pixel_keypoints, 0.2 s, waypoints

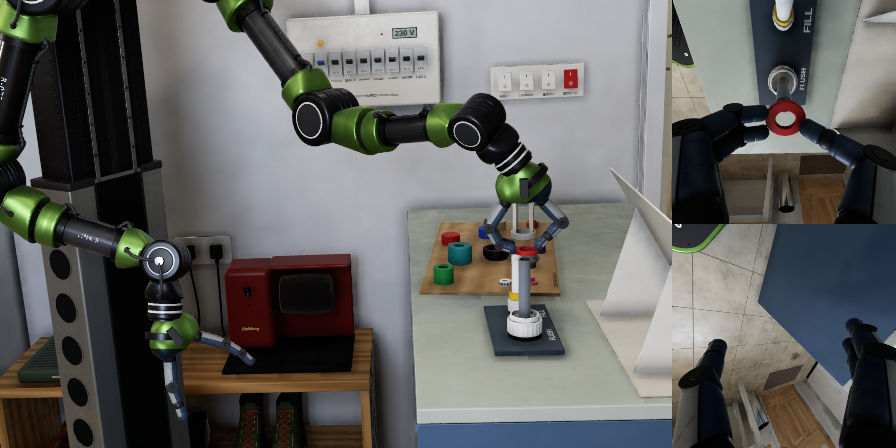R -214 282 1583, 60 78 17, 75 -62 23, 126, tips 0 -75 146, 12 74 147, -12 74 147. L 319 46 1522, 8 96 25, 99 -4 -17, 29, tips 0 24 129, 12 -23 131, -12 -22 131. Base. Camera 1500, -5 -97 -26

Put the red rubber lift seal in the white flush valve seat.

R336660500346779500410697500t500500500i500500500m500500500 L685458511695560512675560510t500496499i500503499m500505498 B500500500
